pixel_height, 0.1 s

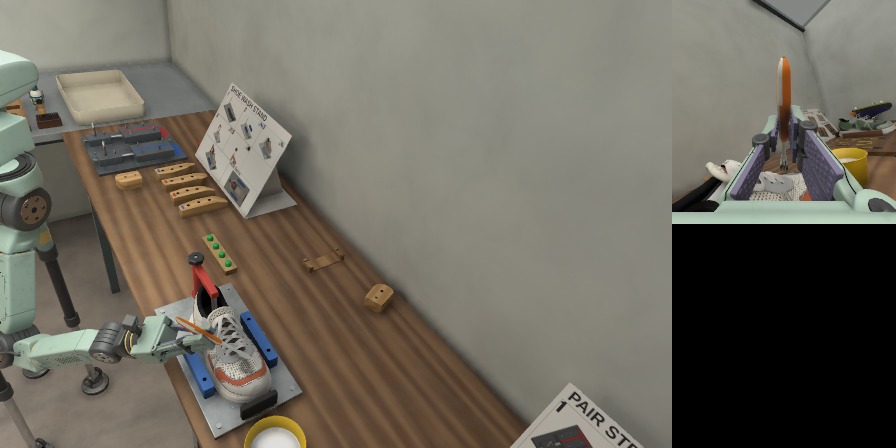R -164 753 576, 86 -46 -21, -11 23 -97, 12. Base. Camera 916, 8 61 79, 99 -13 0

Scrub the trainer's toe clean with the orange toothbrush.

R205344151500500500488 B500500500
